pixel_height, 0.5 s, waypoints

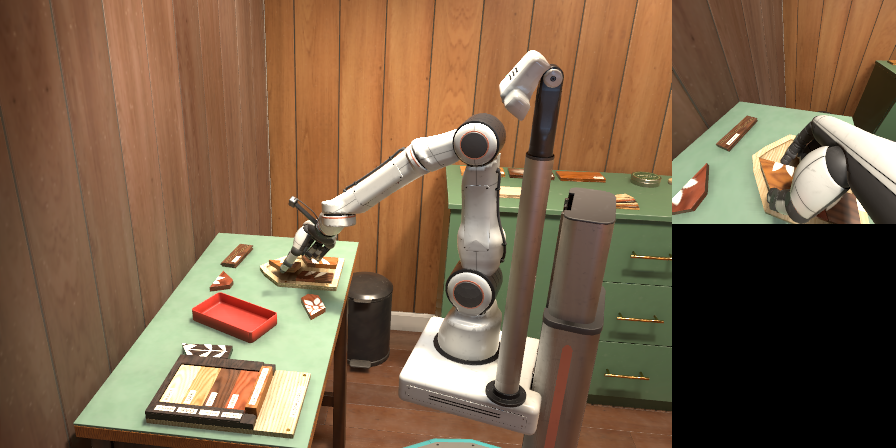R -132 819 1609, -57 82 0, 14 9 99, 27, tips 22 33 177, 21 99 178, 9 64 89, -14 61 79, -31 59 72. Base. Camera 874, 0 40 92, 100 -1 0

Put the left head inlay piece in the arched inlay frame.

R287262052500500500485t501512498i502488498m500500500r500500500l501500500 B500500500
